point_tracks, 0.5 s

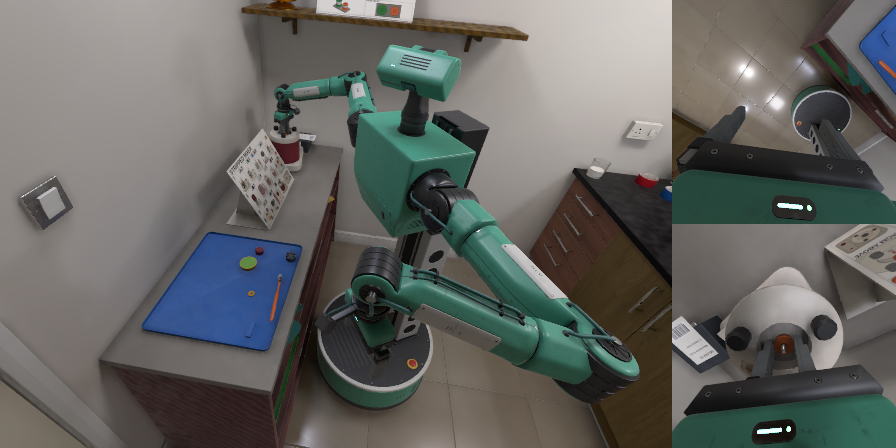R -271 -478 1693, -7 77 63, -46 54 -71, 29. L 51 242 638, -6 77 63, -37 -61 71, 110. Base. Camera 900, 7 -77 -63
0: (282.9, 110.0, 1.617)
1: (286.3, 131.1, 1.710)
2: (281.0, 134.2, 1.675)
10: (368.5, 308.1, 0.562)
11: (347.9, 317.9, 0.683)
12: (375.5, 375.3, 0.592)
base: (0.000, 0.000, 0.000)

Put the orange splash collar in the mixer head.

0: (282.8, 110.1, 1.617)
1: (286.8, 130.8, 1.713)
2: (280.4, 134.6, 1.672)
10: (368.6, 308.1, 0.562)
11: (347.9, 317.9, 0.683)
12: (375.5, 375.3, 0.592)
